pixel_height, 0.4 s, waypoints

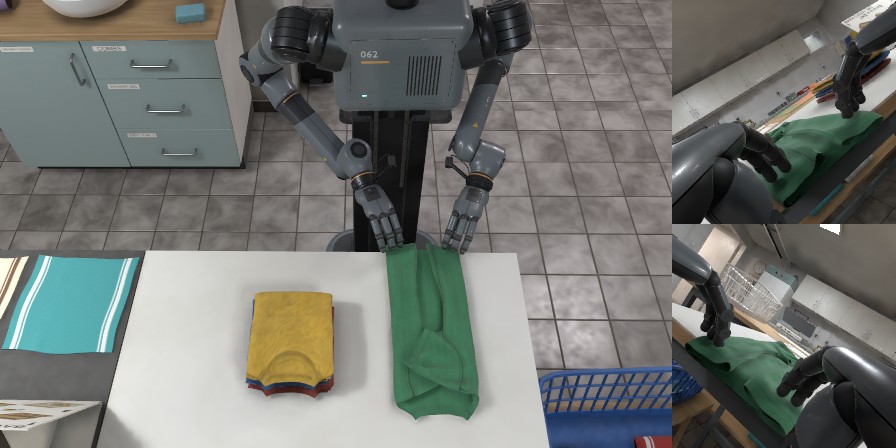R 95 1277 924, 23 85 -48, 22 -52 -82, 57, tips 17 11 123, 27 84 125, 6 86 124, -16 86 121. L 244 1280 919, -26 85 -46, 27 52 81, 59, tips 17 -10 124, 27 -85 125, 6 -86 125, -16 -85 121. Base. Camera 1284, -2 80 60, 100 3 0

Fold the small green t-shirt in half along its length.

R395247004474501493503t500497500i500500500m500499500r500500500 L447249000475498508501t500501500i500500500m500500500r500500500 B500500500
